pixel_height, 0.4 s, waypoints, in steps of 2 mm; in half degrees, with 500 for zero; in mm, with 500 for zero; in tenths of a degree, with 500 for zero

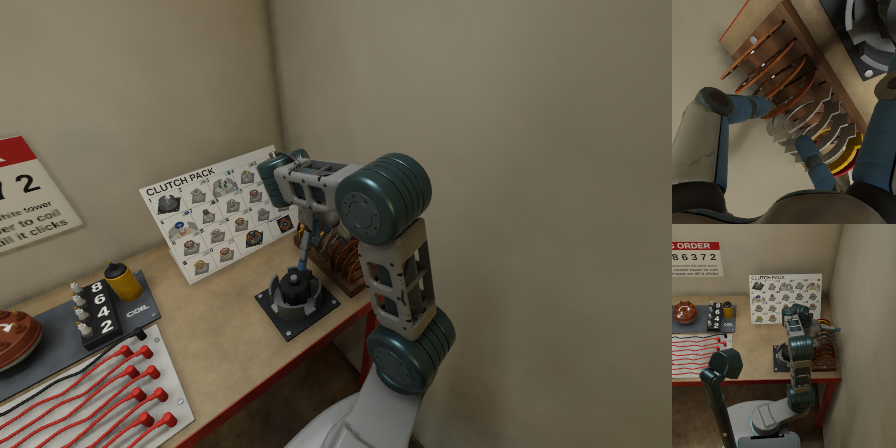R -5 536 601, 31 91 28, -72 3 70, 45, tips 0 -33 158, 124 0 138, 0 32 158, -124 0 138. Base. Camera 1567, 0 64 77, 100 0 0

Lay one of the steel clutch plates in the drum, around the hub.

R336224521508506493480t500511500i500500500m500491499r501500500 B500500500
